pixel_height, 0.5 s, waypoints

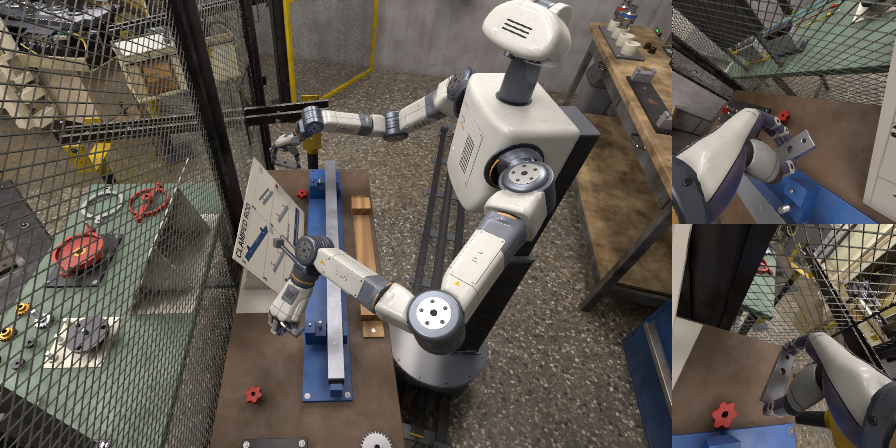R -181 862 1151, -1 100 0, -94 -1 34, 87, tips 16 -2 124, 23 100 126, 6 99 125, -10 42 56, -22 41 51. L -121 864 484, -1 100 0, 60 0 80, 24, tips 15 -27 124, 24 -66 125, 6 -66 125, -10 -41 57, -21 -41 52. Base. Camera 985, 0 72 69, 100 -1 0

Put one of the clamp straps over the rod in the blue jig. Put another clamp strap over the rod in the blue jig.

R312168122500468499485t500526500i499490502m500485499r500500500l500500500 L312316123500442499486t502478493i498512496m499511496r500497498l500500500 B500500500
